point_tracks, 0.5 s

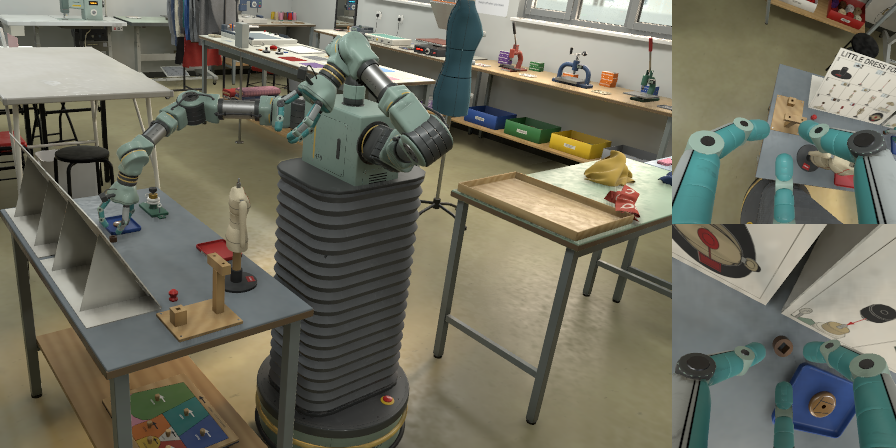R -685 5 2007, -33 88 34, -56 -47 68, 42, tips 0 -28 146, 25 14 147, -25 15 146. L -109 -209 1478, -61 79 -4, -80 -61 1, 32, tips 0 24 146, 21 -12 146, -21 -12 146. Base. Camera 882, 8 -92 -38
0: (123.4, 190.1, 1.966)
1: (118.1, 229.4, 1.986)
2: (111.7, 220.0, 2.028)
3: (0.000, -0.028, 0.146)
4: (0.025, 0.014, 0.147)
5: (-0.025, 0.015, 0.146)
10: (319.3, 90.8, 1.483)
11: (278.5, 125.1, 1.479)
12: (296.6, 138.8, 1.478)
13: (0.000, 0.024, 0.146)
14: (0.021, -0.012, 0.146)
15: (-0.021, -0.012, 0.146)
base: (0.000, 0.000, 0.000)

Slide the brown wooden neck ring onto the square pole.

0: (121.0, 199.8, 1.977)
1: (115.1, 238.0, 2.000)
2: (110.0, 230.3, 2.034)
3: (0.000, -0.022, 0.145)
4: (0.018, 0.010, 0.144)
5: (-0.018, 0.011, 0.144)
10: (319.4, 90.7, 1.483)
11: (278.5, 125.0, 1.479)
12: (296.6, 138.8, 1.478)
13: (0.000, 0.025, 0.146)
14: (0.021, -0.011, 0.147)
15: (-0.020, -0.011, 0.147)
